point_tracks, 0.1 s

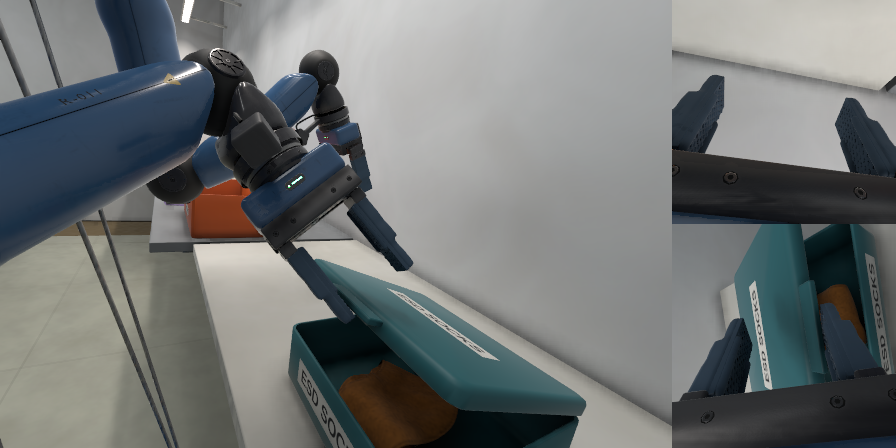R 30 53 288, 63 77 -5, -76 61 -23, 59. L 33 -92 696, 29 85 44, -49 -27 83, 94. Base. Camera 286, 13 -97 -23
0: (284.9, 178.8, 0.294)
1: (399.6, 253.9, 0.297)
2: (334.9, 310.8, 0.279)
10: (334.0, 126.3, 0.643)
11: (337.1, 176.9, 0.743)
12: (364.9, 185.1, 0.648)
base: (0.000, 0.000, 0.000)

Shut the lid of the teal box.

0: (270.8, 214.2, 0.297)
1: (384.1, 288.6, 0.300)
2: (319.0, 346.7, 0.282)
10: (334.1, 126.4, 0.643)
11: (337.2, 176.9, 0.743)
12: (364.9, 185.2, 0.649)
